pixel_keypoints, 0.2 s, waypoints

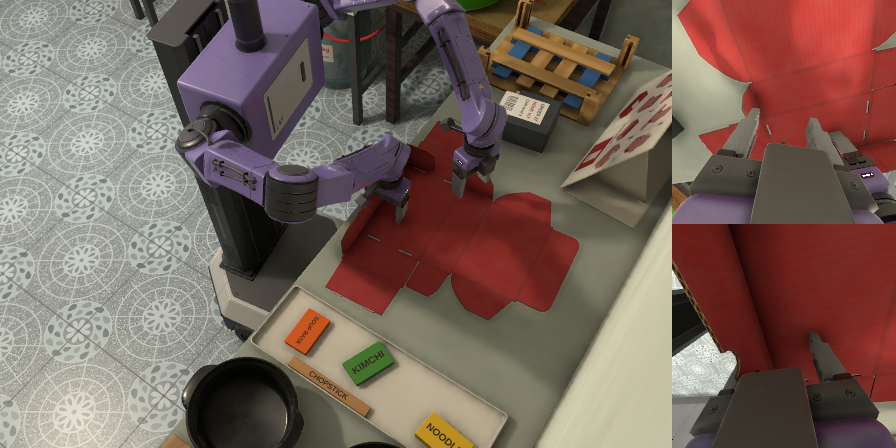R 120 -36 1667, 2 53 85, 85 43 -30, 69. L 310 -94 1588, 3 59 81, -83 47 -31, 68. Base. Camera 1387, -6 -55 -83

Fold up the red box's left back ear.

R552441507533470506563493509 L644381500614444502658422499 B500500500
